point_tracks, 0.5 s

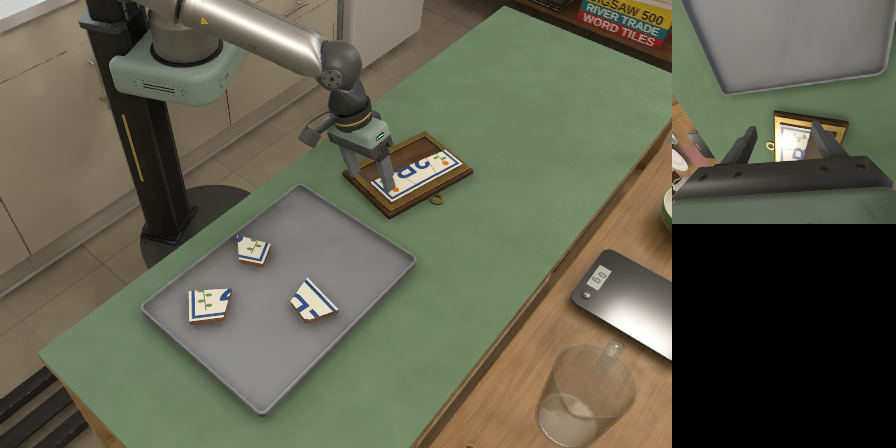R 62 -85 1113, 27 71 65, -66 -36 66, 78. Camera 864, 2 -66 -75
0: (353.0, 119.9, 1.034)
1: (389.7, 184.0, 1.080)
2: (351.3, 166.8, 1.145)

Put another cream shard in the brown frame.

0: (303.1, 132.2, 0.995)
1: (343.0, 202.1, 1.022)
2: (295.1, 197.7, 1.075)
